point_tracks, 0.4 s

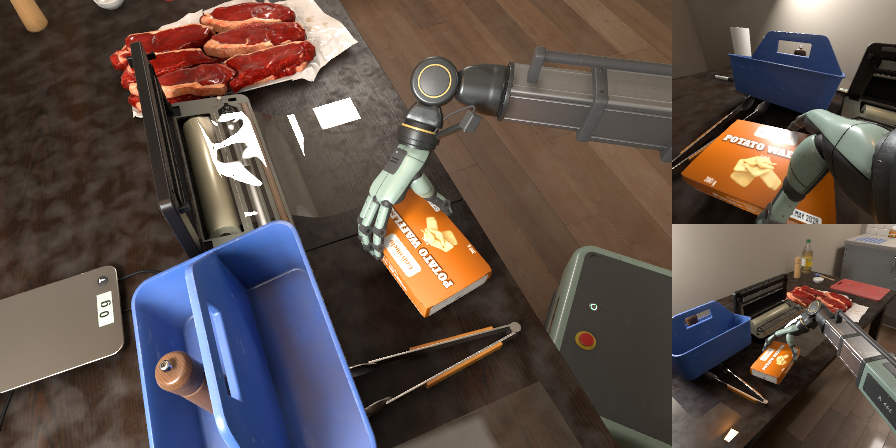R 120 15 826, 31 83 47, -86 46 -24, 96, tips 16 -21 118, 21 113 120, 3 112 122, -12 115 116. Camera 765, -8 -57 -82
0: (391.4, 166.1, 0.770)
1: (440.8, 216.1, 0.840)
2: (380.4, 250.1, 0.812)
3: (0.016, -0.021, 0.118)
4: (0.021, 0.113, 0.120)
5: (0.003, 0.112, 0.122)
6: (-0.012, 0.115, 0.116)

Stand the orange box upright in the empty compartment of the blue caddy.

0: (391.0, 155.4, 0.750)
1: (441.8, 207.6, 0.820)
2: (379.9, 242.2, 0.793)
3: (0.015, -0.001, 0.124)
4: (0.020, 0.097, 0.125)
5: (0.004, 0.102, 0.124)
6: (-0.013, 0.112, 0.118)
